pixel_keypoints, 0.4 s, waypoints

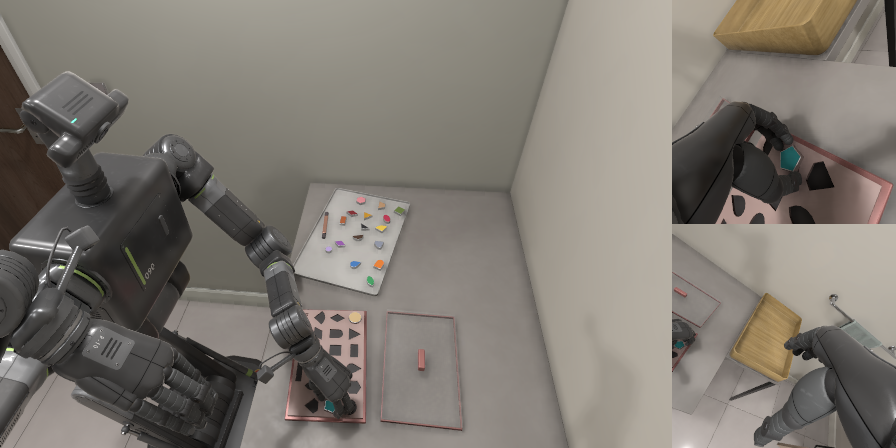R -212 205 548, 4 71 70, 98 11 -17, 96, tips 15 -12 123, 21 106 124, 4 106 125, -13 107 122, -28 104 102. L -13 403 1000, 4 72 70, -79 -41 46, 34, tips 15 -22 124, 24 -71 126, 7 -72 125, -10 -42 56, -22 -42 51. Base. Camera 1019, -4 -71 -70

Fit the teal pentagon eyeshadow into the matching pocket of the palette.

R292670500286735500372759500 L490724495485754493502771497t500498500i500503500m500503500r500502510l501503509 B500500500
